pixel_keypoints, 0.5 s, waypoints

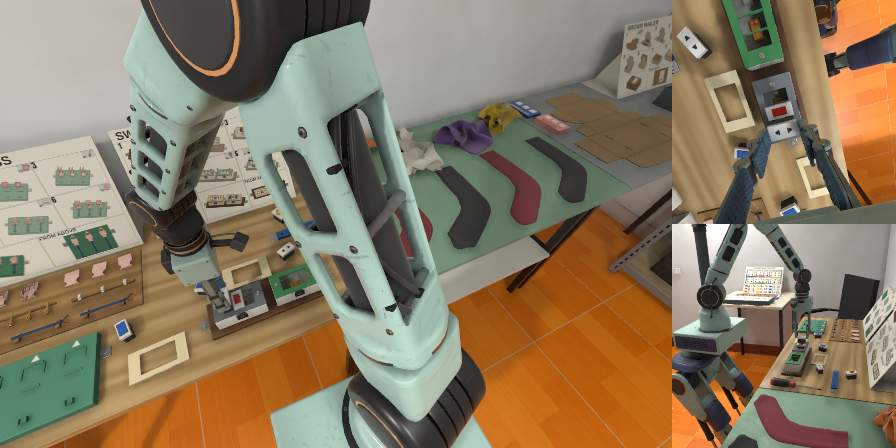R -246 147 640, 0 65 76, 40 70 -60, 43. Base. Camera 688, 0 -65 -76

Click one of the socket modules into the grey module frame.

R366559514382589508386621517
